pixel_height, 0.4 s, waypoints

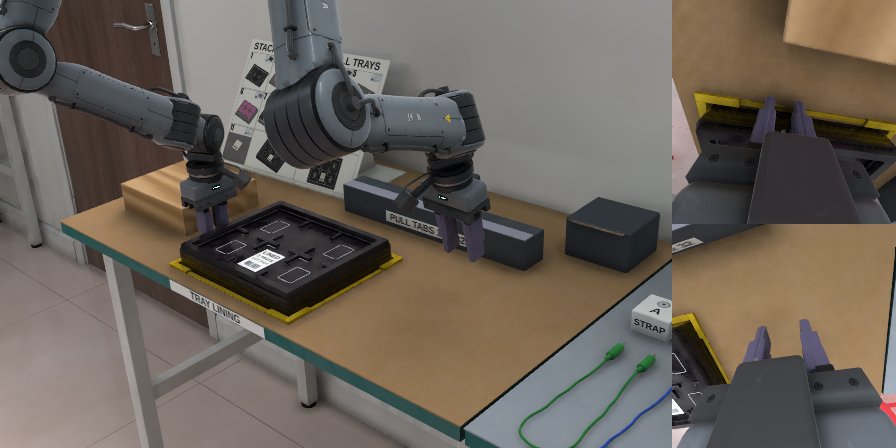R 161 632 1232, 15 98 13, 67 0 -74, 40. L -279 712 1495, 0 100 0, 71 0 71, 24. Base. Camera 732, -3 42 90, 100 7 0

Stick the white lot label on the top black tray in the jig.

R439252088498532504484 L210222042501507501500
